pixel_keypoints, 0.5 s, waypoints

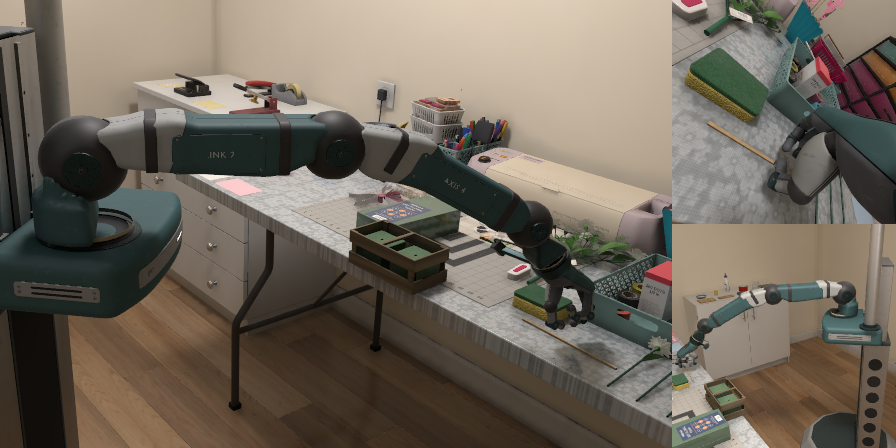R 406 186 1302, 0 97 24, 91 -10 40, 6, tips 17 32 107, 18 62 108, 6 43 75. Camera 655, 5 -93 -37

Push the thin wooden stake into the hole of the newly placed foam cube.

R733575507721674506735670507t500500500i500500500m500500500
